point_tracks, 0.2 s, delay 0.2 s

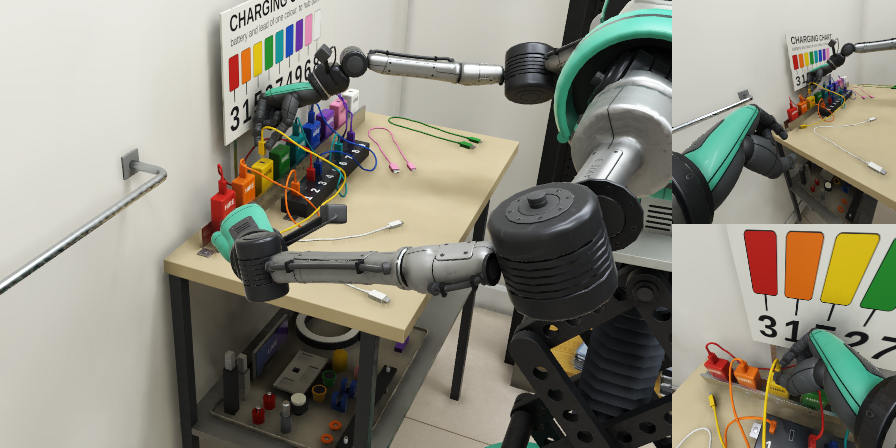R -133 -155 1494, -35 94 -4, -89 -32 31, 1, tips 16 36 125, 16 58 126, 7 46 62, -10 43 55, -22 42 50. L -90 36 1100, 17 38 91, 52 75 -41, 15, tips 15 -26 124, 15 -68 125, 6 -43 74, -10 -40 66, -21 -39 59. Base. Camera 744, 4 -87 -50
0: (286.4, 80.4, 1.498)
1: (268.5, 141.6, 1.491)
2: (258.8, 138.3, 1.497)
3: (0.016, 0.036, 0.125)
4: (0.016, 0.058, 0.126)
5: (0.007, 0.046, 0.062)
6: (-0.010, 0.043, 0.055)
7: (-0.022, 0.042, 0.050)
10: (246.2, 214.5, 0.991)
11: (275.9, 258.5, 1.093)
12: (263.6, 239.3, 1.107)
13: (0.015, -0.026, 0.124)
14: (0.015, -0.068, 0.125)
15: (0.006, -0.043, 0.074)
16: (-0.010, -0.040, 0.066)
17: (-0.021, -0.039, 0.059)
base: (0.000, 0.000, 0.000)

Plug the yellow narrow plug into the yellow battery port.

0: (286.7, 86.9, 1.507)
1: (269.3, 147.9, 1.501)
2: (259.9, 144.7, 1.506)
3: (0.016, 0.051, 0.120)
4: (0.019, 0.042, 0.120)
6: (-0.011, 0.043, 0.056)
10: (246.3, 214.4, 0.991)
11: (275.9, 258.5, 1.093)
12: (263.6, 239.2, 1.107)
14: (0.015, -0.068, 0.126)
